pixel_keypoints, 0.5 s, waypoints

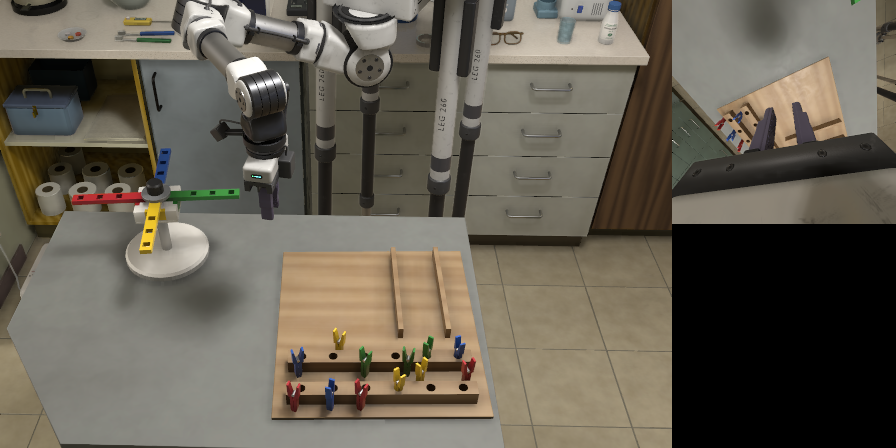R -114 -30 1257, 0 76 65, 19 -64 74, 24. Base. Camera 1030, 0 -76 -64

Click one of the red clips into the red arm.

R532484463531580465528552466 B500500500
